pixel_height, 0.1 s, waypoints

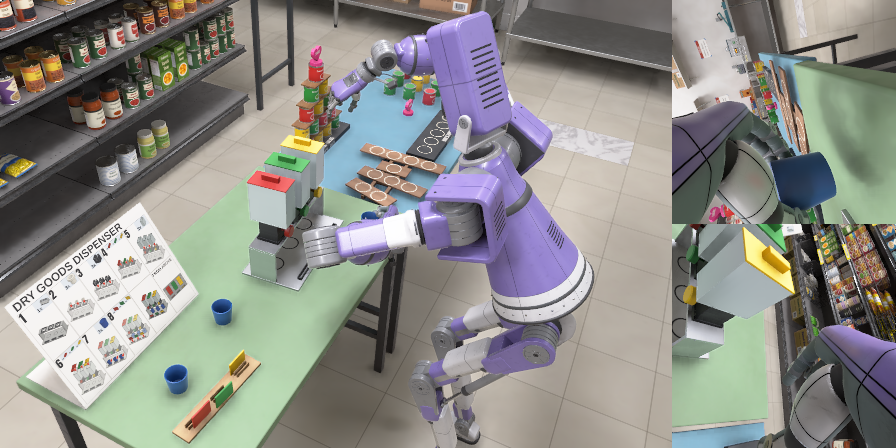R 36 938 1701, -18 92 34, -88 0 -47, 38, tips 15 10 125, 15 83 126, 6 44 74, -10 40 66. L 136 1178 1476, -65 40 64, -70 1 -71, 45, tips 15 -12 124, 23 -71 125, 7 -72 125, -10 -42 56. Base. Camera 1248, 2 63 78, 100 -3 0

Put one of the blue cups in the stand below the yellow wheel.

R339110310500499500501t499500500i500500500m500500500r500500499 L357215082500503500486t501483498i499509498m500509497r500500500 B499500500
